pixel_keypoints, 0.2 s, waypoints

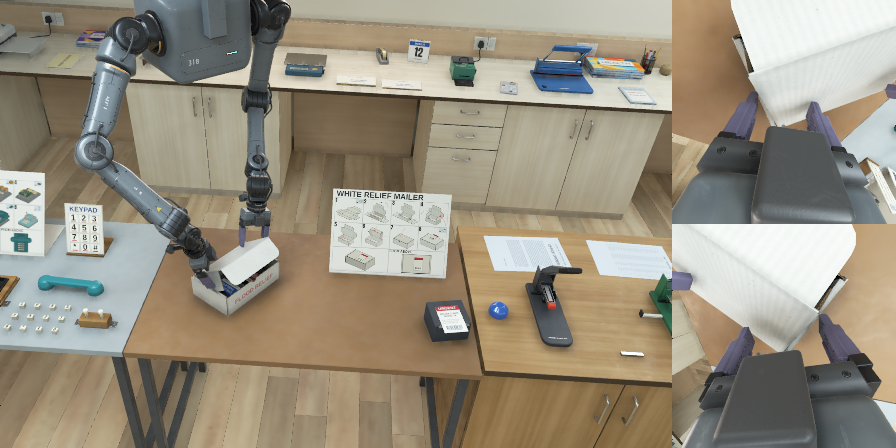R -406 154 1972, 19 57 80, 5 80 -59, 94. L -288 62 2102, -14 91 39, -88 7 -47, 70. Base. Camera 1442, 4 -80 -59

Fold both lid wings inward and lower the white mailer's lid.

R361535478377544479371589479 L416477497405527501426518501 B500500500
